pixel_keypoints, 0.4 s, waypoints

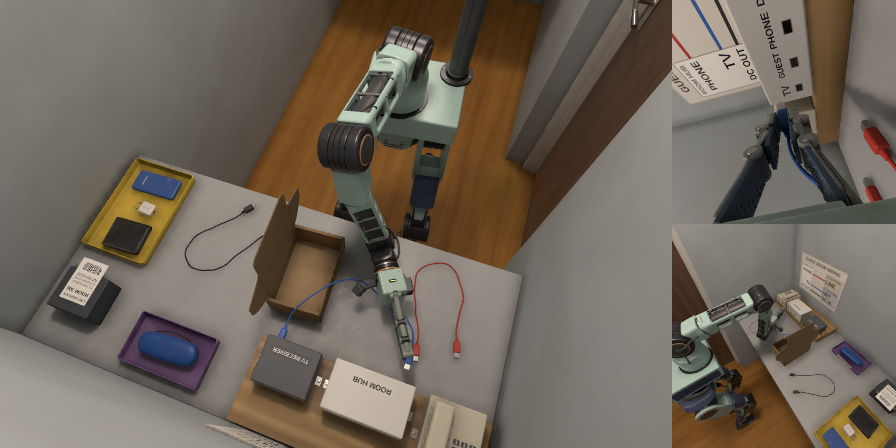R 161 288 1048, 17 88 -44, 2 45 89, 13. Base. Camera 1173, -3 -44 -90

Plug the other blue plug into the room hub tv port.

R555617522566689529566691519 B500500500
